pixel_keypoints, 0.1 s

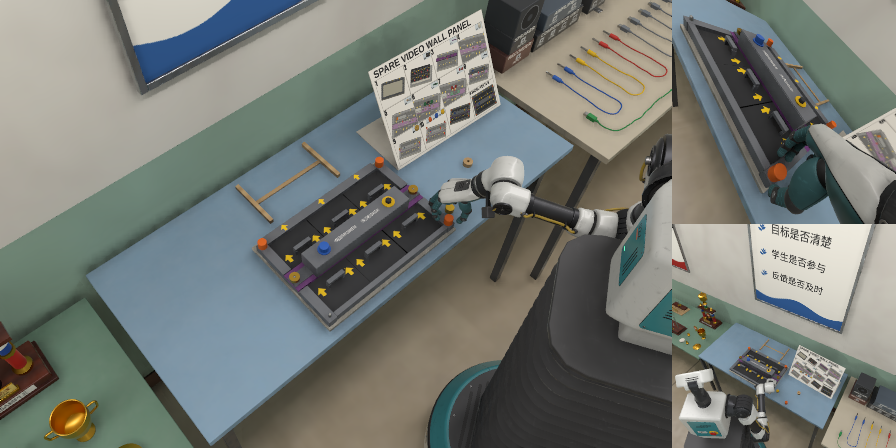R 293 -19 1596, 0 57 82, -95 -27 19, 40, tips 15 19 124, 24 74 125, 6 74 125, -10 40 62, -22 40 58. Base. Camera 1367, -1 -57 -82

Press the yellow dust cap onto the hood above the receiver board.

R619440493624488493599478494t500500500i500500500m500500500r500500502l500500501 B500500500
